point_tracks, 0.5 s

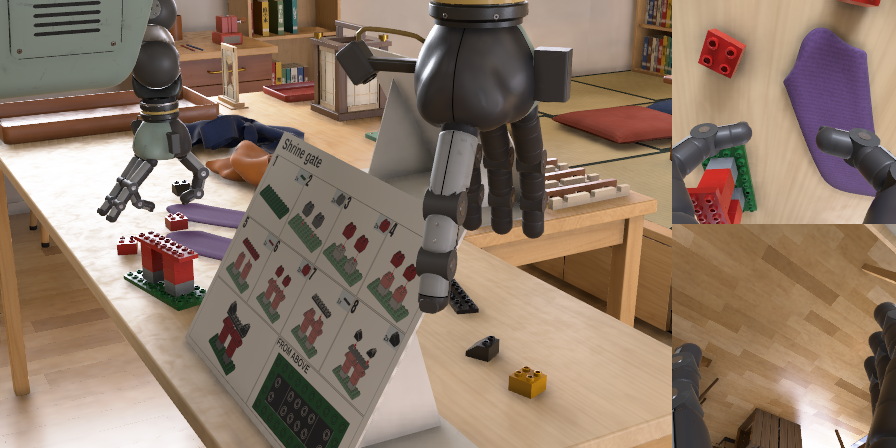R 90 14 642, 2 95 32, 42 -30 86, 126, tips 0 -75 145, 23 74 147, 0 74 147, -23 74 147. L -272 -27 1573, 3 94 33, 84 -20 51, 44, tips 0 32 129, 23 -100 131, 0 -30 131, -23 -102 129. Base. Camera 1336, -1 -95 -32
0: (475.8, 62.3, 0.603)
1: (434.1, 283.4, 0.579)
2: (501.1, 211.9, 0.704)
3: (0.000, -0.075, 0.145)
4: (0.023, 0.074, 0.147)
5: (0.000, 0.074, 0.147)
6: (-0.023, 0.074, 0.147)
10: (160.9, 133.8, 1.534)
11: (185.4, 202.3, 1.590)
12: (148.5, 209.8, 1.557)
13: (0.000, 0.032, 0.129)
14: (0.023, -0.100, 0.131)
15: (0.000, -0.030, 0.131)
16: (-0.023, -0.102, 0.129)
base: (0.000, 0.000, 0.000)

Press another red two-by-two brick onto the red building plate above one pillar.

0: (475.7, 62.2, 0.603)
1: (433.9, 283.2, 0.579)
2: (500.9, 211.7, 0.704)
10: (164.6, 128.3, 1.639)
11: (187.3, 193.3, 1.692)
12: (151.7, 199.2, 1.664)
14: (0.023, -0.103, 0.128)
15: (0.000, -0.030, 0.130)
